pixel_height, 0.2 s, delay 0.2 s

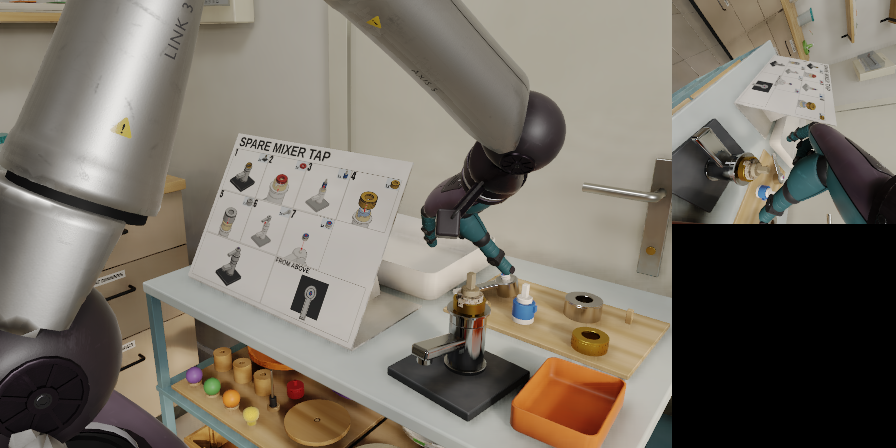R 165 276 686, 37 86 36, -66 -3 75, 71, tips 15 -12 123, 15 105 124, 6 44 74, -10 40 66, -22 40 60. Base. Camera 462, 0 32 95, 100 1 0

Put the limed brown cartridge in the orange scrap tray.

R469274152501499500473t500515501i500475501m500499501r500500499l500500500 B500500500
